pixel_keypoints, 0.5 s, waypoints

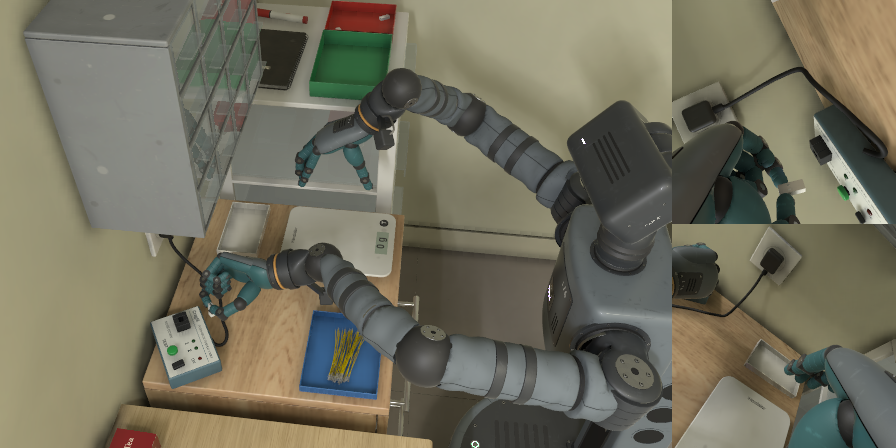R -2 -76 1232, 0 70 71, -99 -9 9, 96, tips 15 -12 123, 21 106 124, 4 106 125, -13 107 122, -28 104 102. L -220 142 1156, -74 65 -14, 58 52 -63, 0, tips 18 -35 106, 19 -55 108, 7 -44 66, -10 -41 60, -22 -41 54. Camera 1023, 0 -70 -71

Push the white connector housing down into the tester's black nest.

R498354500 L397573516338633520334618525t501497499i501503499m500500500r500500500l500500500
